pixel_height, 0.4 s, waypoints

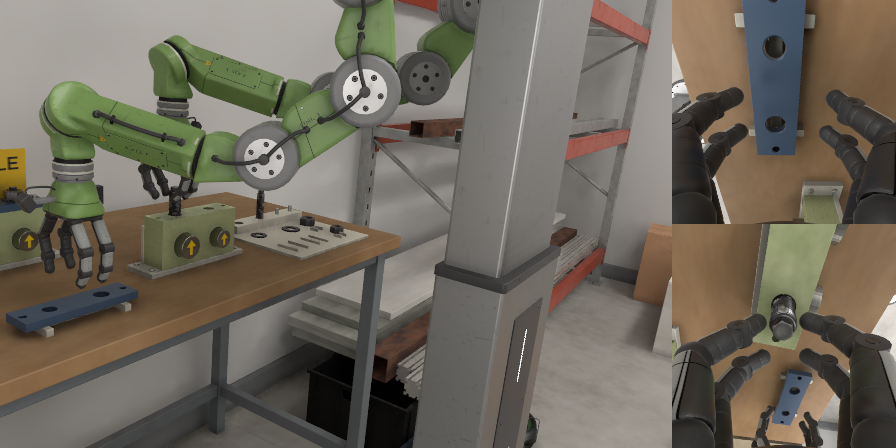R -304 273 1186, -1 100 -1, 94 0 -34, 27, tips 18 -22 146, 18 21 146, -18 22 146, -18 -21 146. L -392 358 942, 0 100 0, -82 0 57, 70, tips 18 44 147, 18 -42 147, -18 -42 147, -18 43 147. Base. Camera 426, 2 25 97, 100 -9 0

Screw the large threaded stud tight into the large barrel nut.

R178192153501393500499t500500500i500500500m500500500r500500500 L075269068500500499501t500500500i500500500m500500500r500500500 B500500500
